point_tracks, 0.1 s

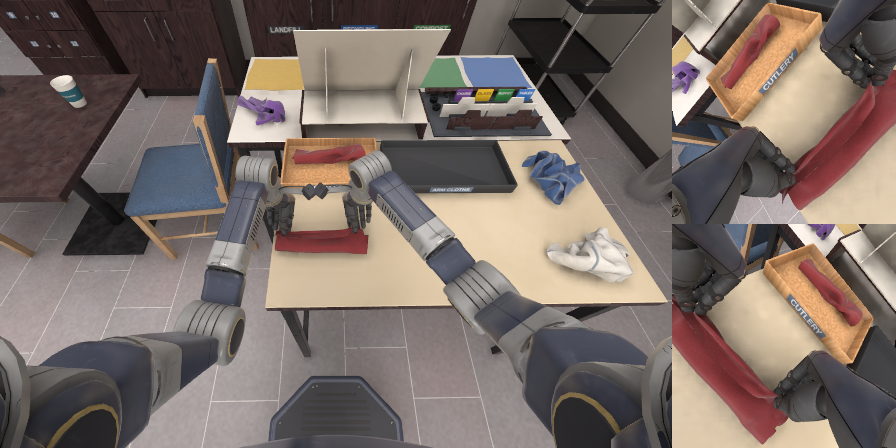R 48 8 789, 9 83 55, -20 -53 82, 0, tips 15 40 125, 21 52 126, 4 49 126, -12 47 122, -27 49 109. L -137 13 789, -7 83 55, -18 54 -83, 0, tips 15 -39 126, 22 -51 126, 3 -47 126, -13 -47 122, -27 -49 110. Base. Head 0 56. Camera 706, 0 -56 -83
0: (350.2, 186.5, 0.723)
1: (353.7, 228.1, 0.781)
2: (351.8, 224.1, 0.798)
3: (0.015, 0.040, 0.125)
4: (0.021, 0.052, 0.126)
5: (0.004, 0.049, 0.126)
6: (-0.012, 0.047, 0.122)
7: (-0.027, 0.049, 0.109)
10: (283.4, 188.0, 0.722)
11: (283.3, 229.7, 0.780)
12: (285.7, 225.6, 0.797)
13: (0.015, -0.039, 0.126)
14: (0.022, -0.051, 0.126)
15: (0.003, -0.047, 0.126)
16: (-0.013, -0.047, 0.122)
17: (-0.027, -0.049, 0.110)
base: (0.000, 0.000, 0.000)
head: (0.000, 0.979)

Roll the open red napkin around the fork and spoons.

0: (350.4, 185.3, 0.732)
1: (353.8, 226.8, 0.789)
2: (352.0, 223.0, 0.806)
3: (0.016, 0.058, 0.119)
4: (0.020, 0.040, 0.122)
5: (0.004, 0.045, 0.124)
6: (-0.012, 0.048, 0.122)
7: (-0.028, 0.050, 0.109)
10: (283.9, 186.9, 0.730)
11: (283.7, 228.5, 0.787)
12: (286.0, 224.6, 0.803)
13: (0.017, -0.058, 0.119)
14: (0.021, -0.042, 0.122)
15: (0.004, -0.044, 0.124)
17: (-0.028, -0.050, 0.109)
